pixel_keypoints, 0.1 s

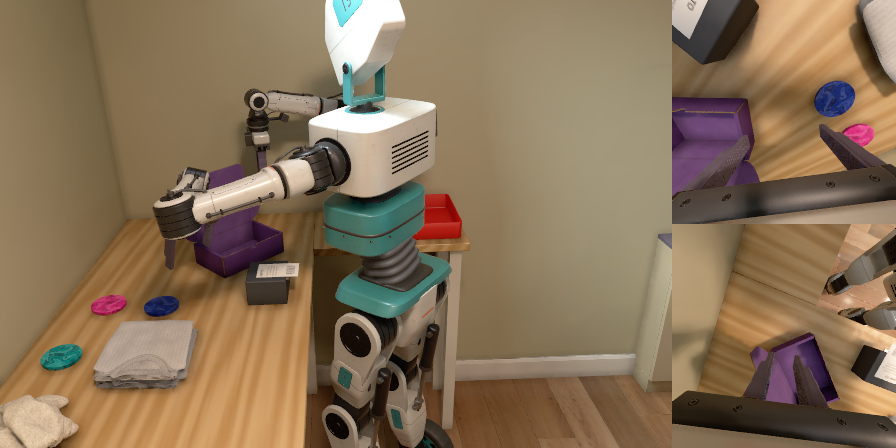R -232 -139 1927, 4 91 41, 24 39 -89, 34. L -415 81 1701, -22 74 63, -58 42 -70, 128. Base. Camera 873, -4 -91 -41

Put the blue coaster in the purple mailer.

R418373508418424507425430509 L341514483319585476358548482 B500500500
